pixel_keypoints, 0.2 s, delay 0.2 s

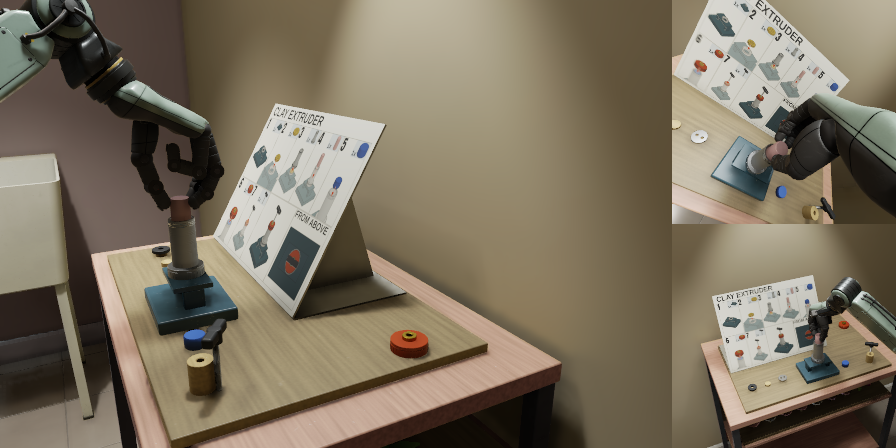R -221 -40 784, 3 96 28, 91 -14 40, 21, tips 19 34 148, 31 74 150, 8 74 150, -13 50 71. Camera 376, -1 -96 -29

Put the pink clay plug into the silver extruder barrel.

R336342504335471508354467501t501504499i500498499m500498499r500500500
